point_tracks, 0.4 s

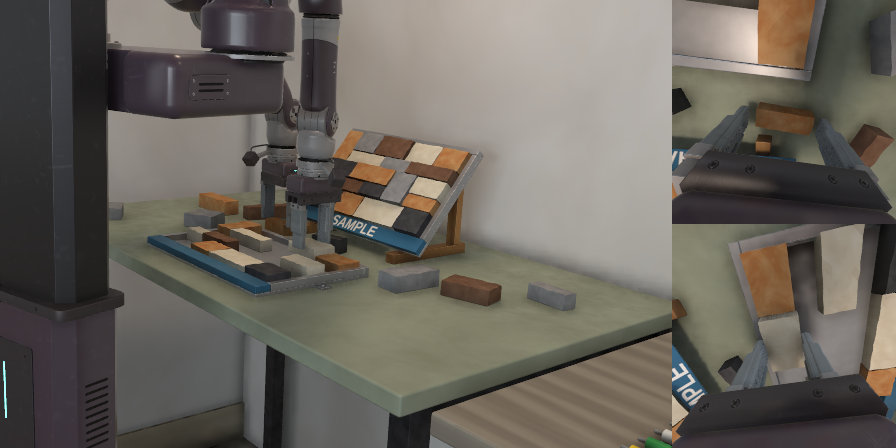R -46 30 1550, -5 97 22, -78 10 -62, 48. L -121 -15 1789, -5 98 21, -57 -20 80, 94. Base. Camera 413, 5 -98 -22
0: (313.5, 175.5, 1.524)
1: (324.9, 236.9, 1.571)
2: (295.8, 240.9, 1.529)
10: (281.1, 160.6, 1.764)
11: (265.7, 210.8, 1.835)
12: (292.8, 221.1, 1.744)
base: (0.000, 0.000, 0.000)

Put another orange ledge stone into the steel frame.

0: (315.1, 180.8, 1.525)
1: (323.6, 242.3, 1.569)
2: (300.1, 245.6, 1.535)
10: (281.1, 161.7, 1.764)
11: (265.9, 211.8, 1.835)
12: (292.9, 222.1, 1.744)
